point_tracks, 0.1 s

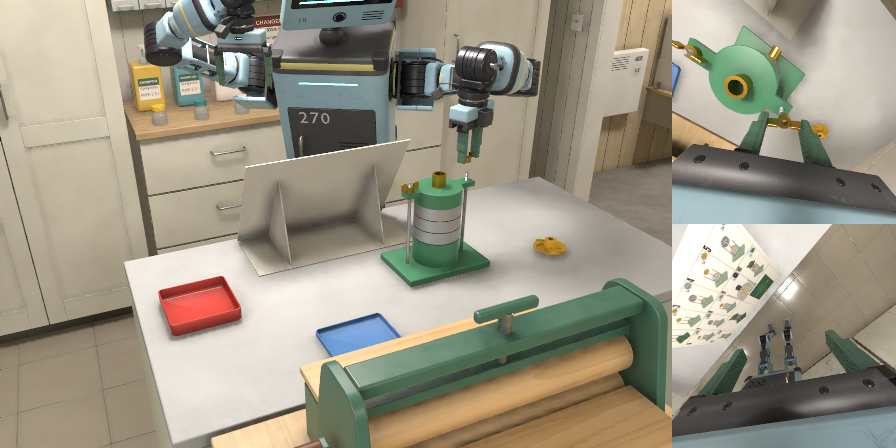R -226 -358 1600, 2 89 45, -98 -6 17, 110. L 305 -159 1475, 1 90 44, 69 -33 65, 43. Base. Camera 794, -2 -89 -45
0: (240.1, 29.9, 1.546)
1: (269.5, 80.0, 1.589)
2: (219.4, 78.8, 1.611)
10: (471.8, 102.7, 1.422)
11: (474.9, 150.3, 1.496)
12: (459.8, 157.5, 1.455)
base: (0.000, 0.000, 0.000)

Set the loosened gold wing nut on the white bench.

10: (468.4, 100.3, 1.443)
11: (471.0, 148.0, 1.513)
12: (457.3, 153.7, 1.480)
